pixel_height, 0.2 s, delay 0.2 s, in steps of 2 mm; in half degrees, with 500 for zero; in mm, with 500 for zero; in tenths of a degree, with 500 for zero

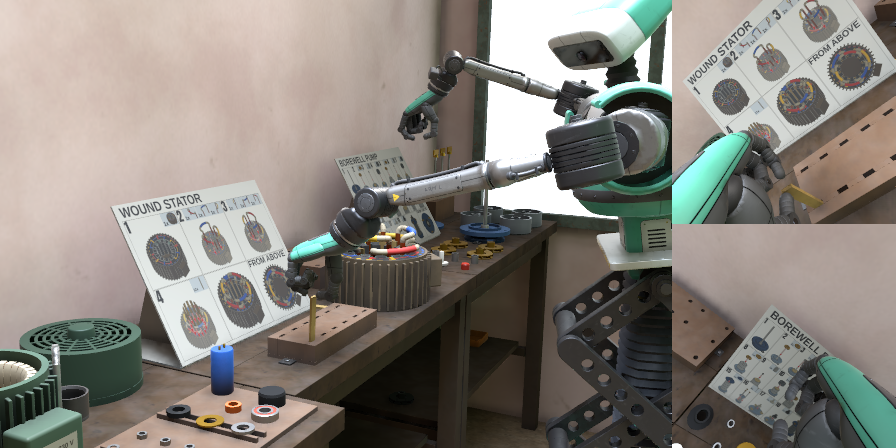R 224 185 2185, 11 99 -6, -88 12 46, 12, tips 18 28 107, 17 67 107, 7 43 74, -10 40 65, -22 39 59. L -39 389 1368, -11 99 4, 88 11 -45, 8, tips 17 -31 107, 18 -63 108, 6 -43 74, -10 -40 66, -21 -40 59. Base. Camera 1250, 0 18 98, 100 -1 0

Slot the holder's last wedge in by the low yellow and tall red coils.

R419141532500500500501t500500500i500500500m500500500r500500500l500500500 L309305425500500500492t500495500i500510500m500500500r500500499l500500499 B500500500
